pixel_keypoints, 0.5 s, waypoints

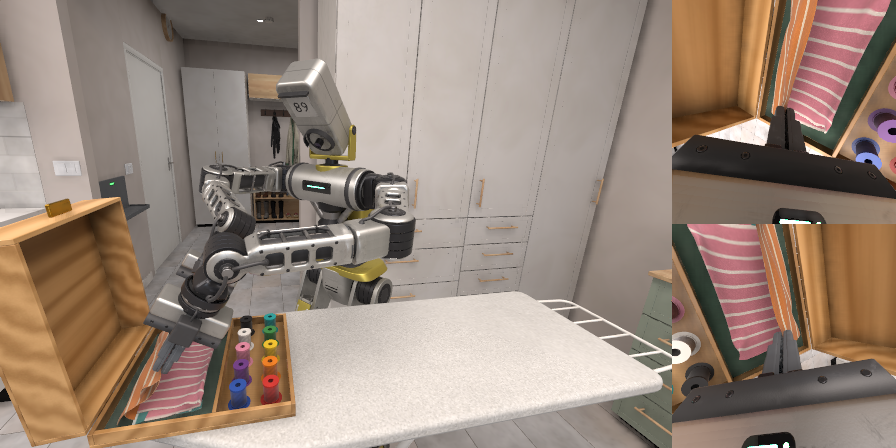R -305 184 623, -48 87 -5, -82 -47 -33, 2. L -274 222 489, -54 82 18, 82 47 32, 2. Base. Camera 1310, 2 -96 -26

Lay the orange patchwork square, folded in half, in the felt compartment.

R387564510362643509355639512 L372628512344716510334711514 B500500500
